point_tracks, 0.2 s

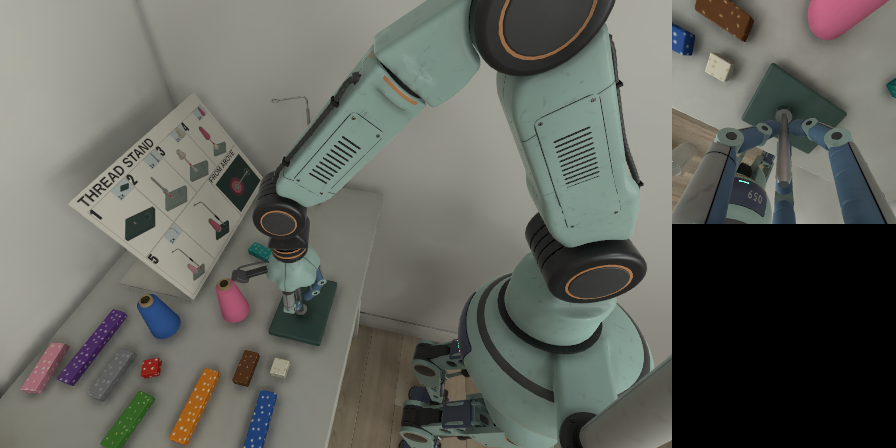R -72 143 666, 2 68 73, 19 -72 66, 15, tips 0 -14 147, 14 8 147, -13 8 146. Base. Camera 668, -1 -68 -73
0: (291.2, 259.1, 0.578)
1: (295.6, 303.7, 0.654)
2: (300.3, 288.5, 0.677)
3: (0.000, -0.014, 0.147)
4: (0.014, 0.008, 0.147)
5: (-0.013, 0.008, 0.146)
base: (0.000, 0.000, 0.000)

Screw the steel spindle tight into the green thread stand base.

0: (291.6, 258.6, 0.578)
1: (299.9, 303.6, 0.654)
2: (296.2, 288.6, 0.677)
3: (0.000, -0.016, 0.147)
4: (0.013, 0.008, 0.146)
5: (-0.014, 0.008, 0.146)
